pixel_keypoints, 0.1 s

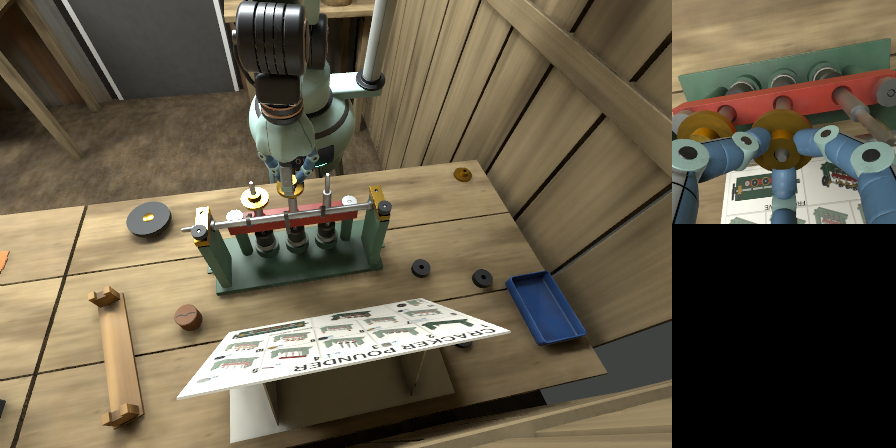R -83 -81 587, -5 54 84, 88 43 -23, 18, tips 0 -18 146, 14 8 146, -14 8 145. Base. Camera 685, 4 -57 -82

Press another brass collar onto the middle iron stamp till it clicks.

R448360509449432505460439510t500523487i474482480m523483482 B500500500
